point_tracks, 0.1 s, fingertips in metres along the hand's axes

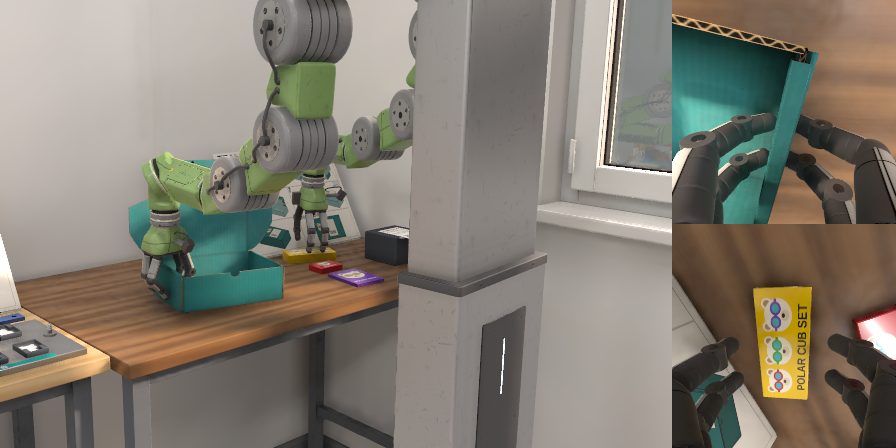R -67 44 2052, -6 95 31, 35 31 -88, 77, tips 18 -47 147, 18 47 147, -18 47 147, -18 -47 147. L -355 143 1653, -4 96 28, -71 17 -68, 10, tips 18 12 141, 18 -14 142, -18 -19 143, -18 2 144. Base. Camera 1324, 2 -98 -21
0: (311.4, 195.9, 2.014)
1: (303.3, 234.0, 2.095)
2: (315.1, 246.4, 2.009)
3 thumb: (0.018, -0.047, 0.147)
4 index: (0.018, 0.047, 0.147)
5 middle: (-0.018, 0.047, 0.147)
6 ring: (-0.018, -0.047, 0.147)
10: (164.6, 236.6, 1.619)
11: (159.6, 292.8, 1.643)
12: (171.7, 289.5, 1.663)
13 thumb: (0.018, 0.012, 0.141)
14 index: (0.018, -0.014, 0.142)
15 middle: (-0.018, -0.019, 0.143)
16 ring: (-0.018, 0.002, 0.144)
base: (0.000, 0.000, 0.000)

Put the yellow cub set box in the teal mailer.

0: (310.8, 206.7, 2.023)
1: (303.1, 244.5, 2.100)
2: (314.0, 256.5, 2.021)
3 thumb: (0.018, -0.043, 0.147)
4 index: (0.018, 0.043, 0.147)
5 middle: (-0.018, 0.043, 0.147)
6 ring: (-0.018, -0.044, 0.147)
10: (164.4, 236.1, 1.620)
11: (158.1, 292.5, 1.642)
12: (172.8, 288.7, 1.666)
13 thumb: (0.018, 0.016, 0.143)
14 index: (0.018, -0.016, 0.143)
15 middle: (-0.018, -0.015, 0.143)
16 ring: (-0.018, -0.013, 0.136)
